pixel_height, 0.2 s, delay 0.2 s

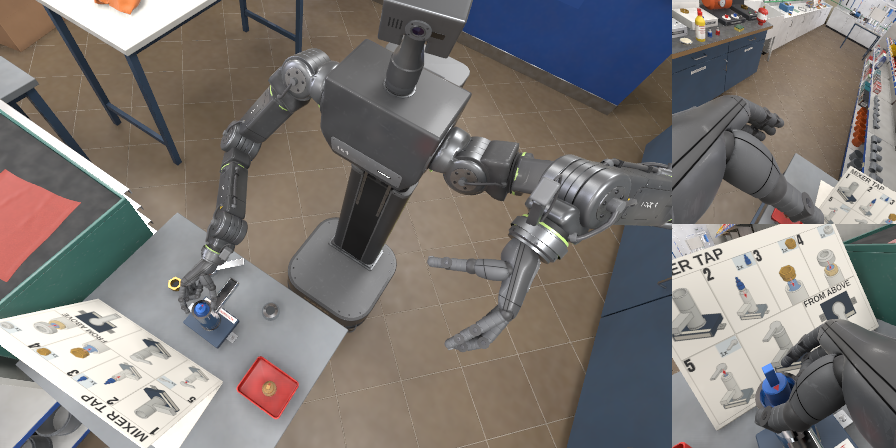R -231 897 238, 19 57 -80, -98 2 -22, 31, tips 12 9 105, 13 69 105, 6 36 61, -9 34 52, -19 34 47. L 180 420 127, -84 54 -4, -18 -21 96, 81, tips 13 10 103, 18 -89 104, 3 -89 105, -11 -90 102, -24 -88 86. Base. Camera 1049, 10 88 47, 99 -11 0

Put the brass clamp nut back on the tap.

R196302178501498501501t500500500i500501500m500501501r500499503l501500502 L443300628500500500500 B500500500
